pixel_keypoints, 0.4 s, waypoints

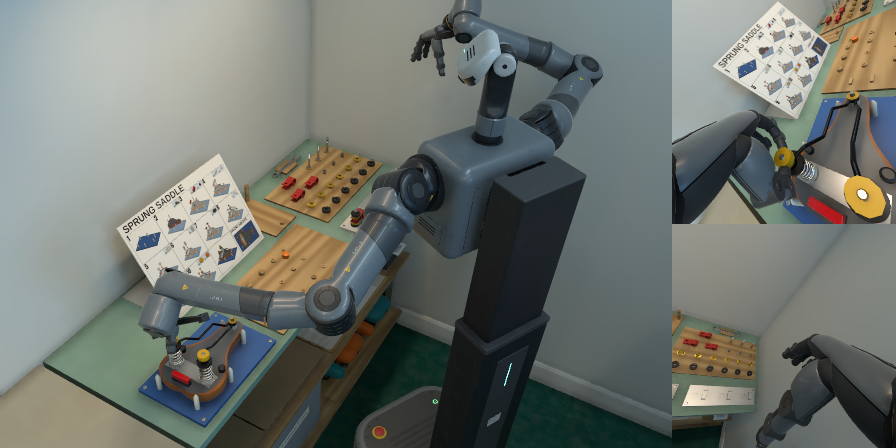R 274 -471 1890, -3 79 62, -54 -54 65, 96, tips 17 -13 122, 29 106 123, 6 107 125, -18 107 121. L -388 276 1501, -2 79 61, 39 57 -72, 9, tips 16 -28 107, 25 -63 109, 6 -44 66, -13 -41 59. Base. Camera 1287, 3 -79 -62

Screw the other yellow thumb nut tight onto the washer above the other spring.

R596201500 L328618502334677504338668500t500497500i499504499m500500498r500499499 B500500500
